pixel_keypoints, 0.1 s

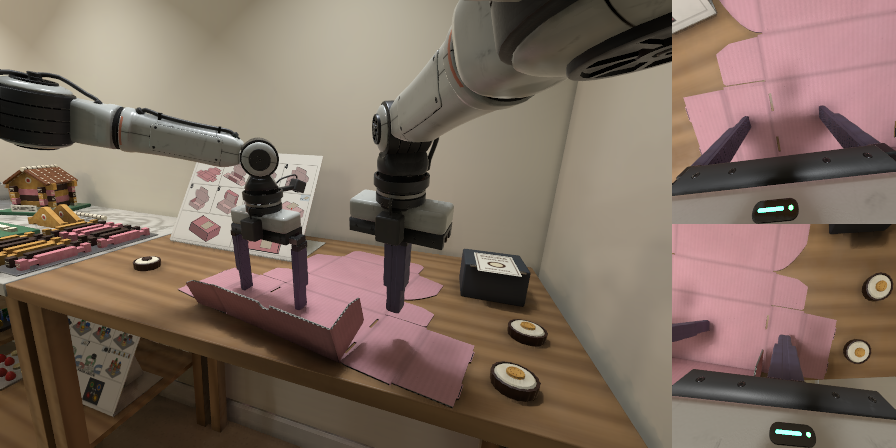R 91 118 499, 4 90 43, 86 19 -47, 0. L -124 131 636, 2 94 33, 85 16 -50, 128. Base. Camera 301, 4 -97 -24

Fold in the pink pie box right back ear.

R589510526579606530591612530 L429525506466628501408595507 B500500500
